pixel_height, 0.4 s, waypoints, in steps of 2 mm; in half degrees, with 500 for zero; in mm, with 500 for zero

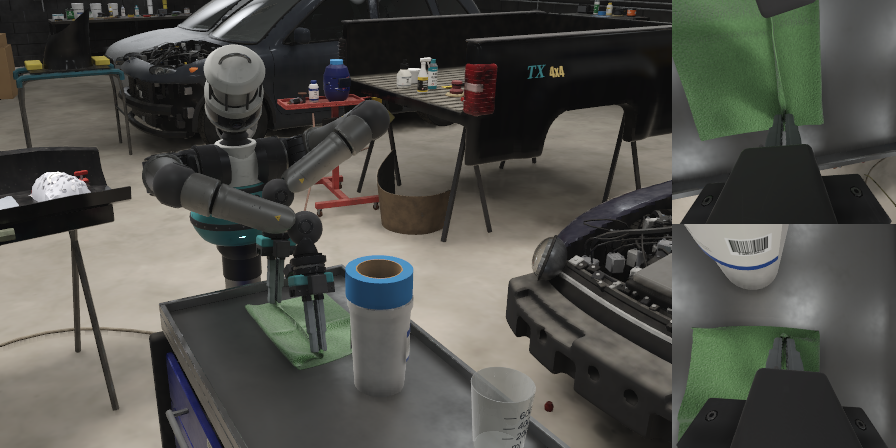R -41 692 1164, 11 89 -45, -90 -11 -43, 6. L -143 694 1374, -6 98 -20, -90 -14 -42, 4. Camera 1828, 0 36 93, 100 1 0

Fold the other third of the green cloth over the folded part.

R317345568500500500510 L274296567500500500512
